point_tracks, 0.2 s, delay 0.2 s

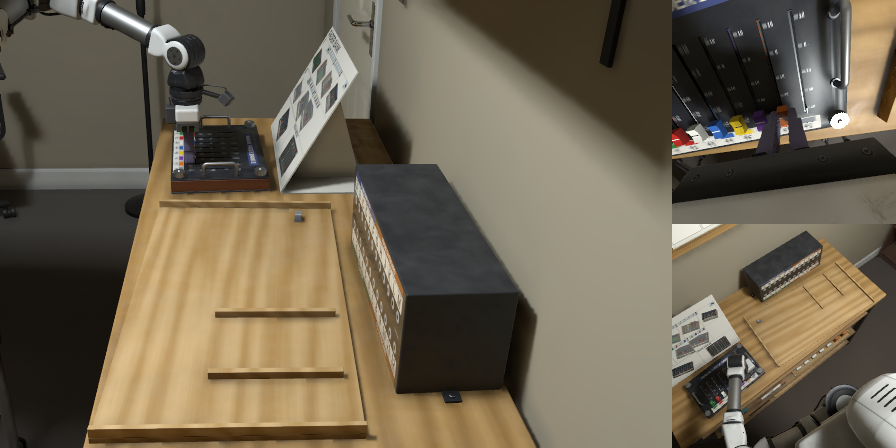R -316 -147 1628, -4 89 45, 18 45 -88, 12. Base. Camera 1462, 5 -89 -45
0: (186.0, 100.9, 1.574)
1: (188.5, 152.0, 1.642)
2: (188.6, 157.4, 1.614)
base: (0.000, 0.000, 0.000)

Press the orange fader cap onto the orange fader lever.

0: (185.8, 99.4, 1.572)
1: (188.0, 149.8, 1.644)
2: (188.1, 156.9, 1.607)
